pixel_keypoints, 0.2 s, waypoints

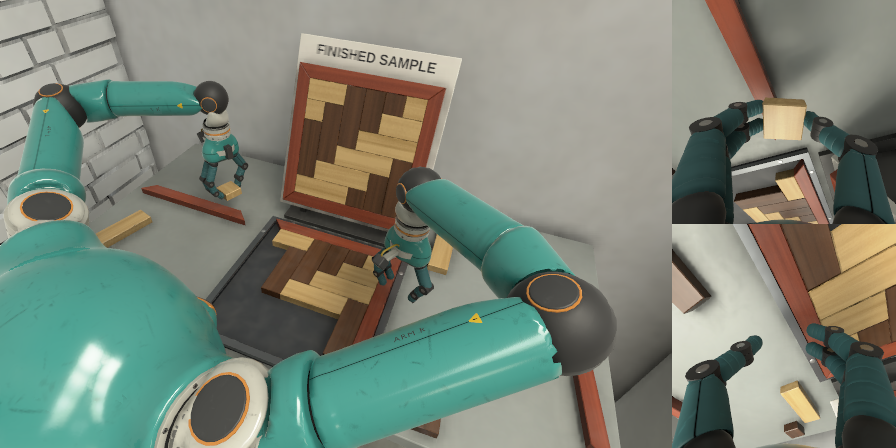R 125 121 777, -3 75 66, -68 -50 53, 48, tips 0 -33 145, 12 33 147, -12 33 146. L -276 -95 1008, -3 75 66, 70 -45 55, 39, tips 0 28 145, 12 -28 147, -12 -28 147. Base. Camera 680, 3 -75 -66

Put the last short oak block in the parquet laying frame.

R607540477607621479583590481i500500500m500499500 L395401454409459455396471459t500486496i500512497m500514496 B500500500
